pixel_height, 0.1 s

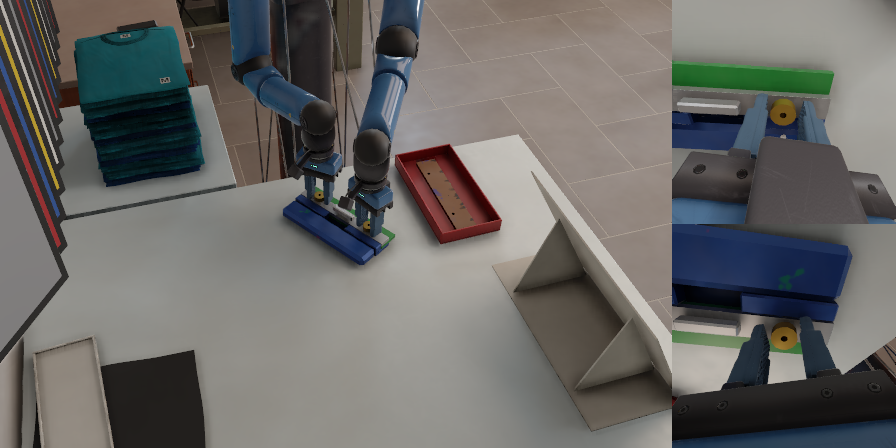R -39 1143 1249, 0 100 0, -91 0 41, 34. L 73 1143 1150, 0 100 0, 66 0 -75, 35. Camera 1186, 0 70 71, 100 0 0

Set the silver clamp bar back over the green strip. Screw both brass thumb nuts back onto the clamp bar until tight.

R319194042500500500480 L368224043500500500479
